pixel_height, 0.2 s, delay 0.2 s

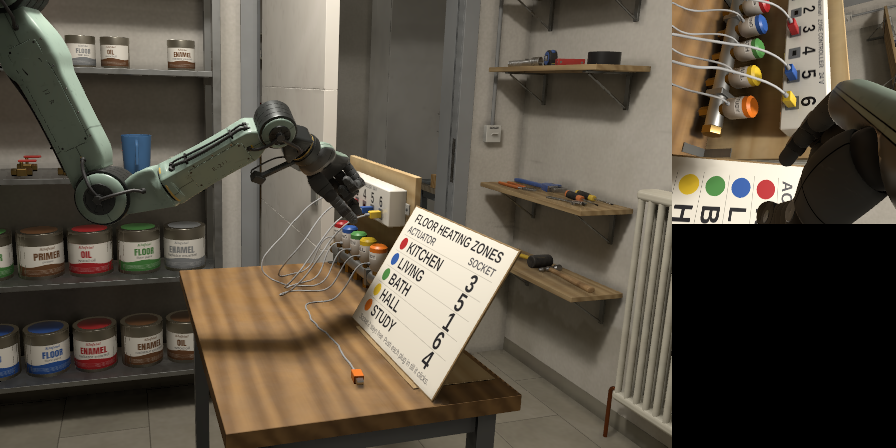R 42 256 1326, 62 78 -6, 19 -8 98, 24, tips 19 26 148, 20 86 150, 8 52 89, -14 48 80. Base. Camera 504, 1 21 98, 100 -3 0

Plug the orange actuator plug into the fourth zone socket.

R349226231498534500501t500500500i500500500m500500500r500500500 B500500500
